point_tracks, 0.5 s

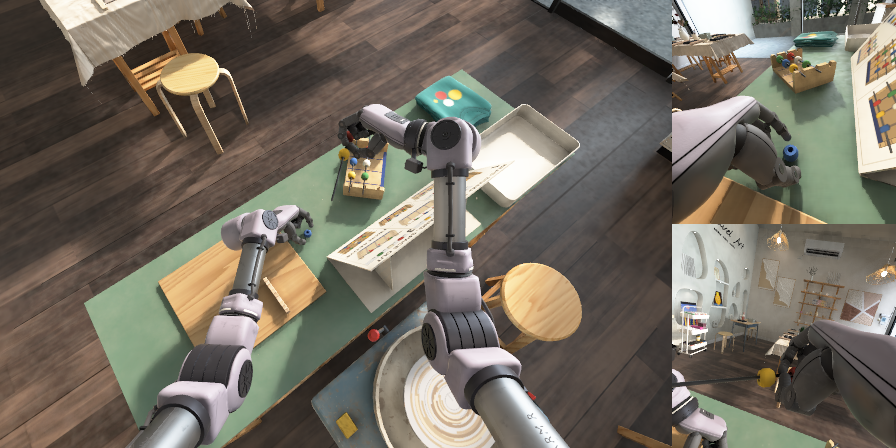R 18 -164 669, -66 28 70, -52 -84 -16, 0, tips 15 38 108, 21 50 110, 5 44 70, -11 40 61, -27 39 55. L -88 22 919, 45 49 75, -25 87 -42, 24, tips 15 -18 125, 23 -72 126, 5 -43 74, -11 -40 66, -27 -38 59. Base. Head 0 65. Camera 857, 0 -43 -90
0: (388.7, 114.0, 0.585)
1: (346.2, 148.1, 0.670)
2: (341.2, 139.6, 0.667)
3: (0.015, 0.038, 0.108)
4: (0.021, 0.050, 0.110)
5: (0.005, 0.044, 0.070)
6: (-0.011, 0.040, 0.061)
7: (-0.027, 0.039, 0.055)
10: (279.5, 209.0, 0.829)
11: (301.8, 237.8, 0.909)
12: (306.2, 224.0, 0.928)
13: (0.015, -0.018, 0.125)
14: (0.023, -0.072, 0.126)
15: (0.005, -0.043, 0.074)
16: (-0.011, -0.040, 0.066)
17: (-0.027, -0.038, 0.059)
base: (0.000, 0.000, 0.000)
head: (0.000, 1.128)

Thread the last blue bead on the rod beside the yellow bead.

0: (388.8, 113.7, 0.585)
1: (346.3, 147.9, 0.670)
2: (341.3, 139.4, 0.667)
3: (0.016, 0.042, 0.106)
4: (0.021, 0.046, 0.107)
5: (0.005, 0.044, 0.069)
10: (279.8, 209.2, 0.830)
11: (303.2, 234.1, 0.916)
12: (305.2, 227.8, 0.925)
13: (0.015, -0.032, 0.124)
14: (0.021, -0.056, 0.125)
